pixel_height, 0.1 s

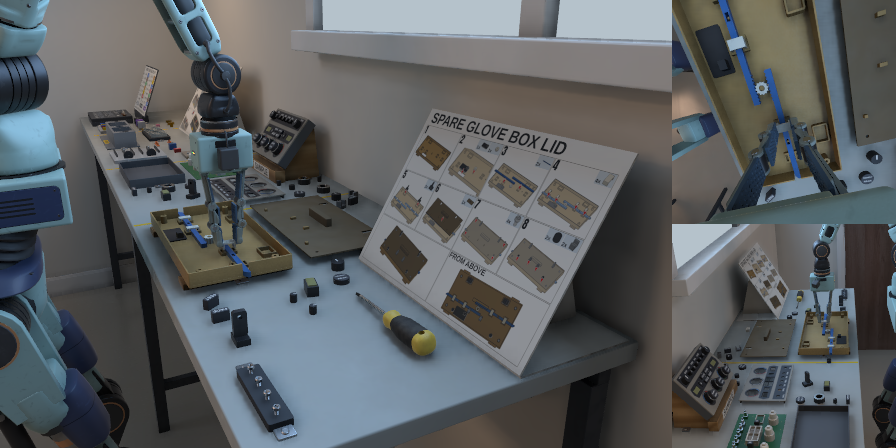R -201 366 1005, -1 100 1, 90 0 44, 23. Base. Camera 422, 0 33 94, 100 1 0

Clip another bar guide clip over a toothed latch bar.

R226234052499500500477
